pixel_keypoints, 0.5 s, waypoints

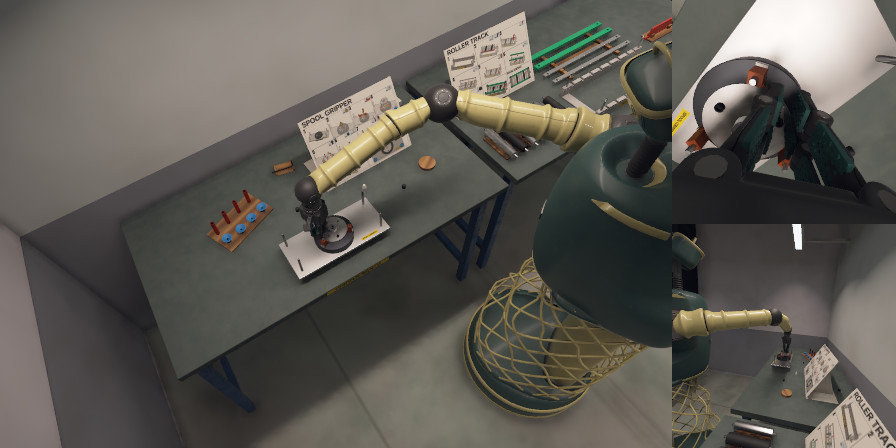R -61 22 1596, 11 55 83, -86 -37 35, 14. Base. Camera 2289, -11 -55 -83

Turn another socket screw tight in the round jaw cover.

R479480500489508503480509497 B500500500
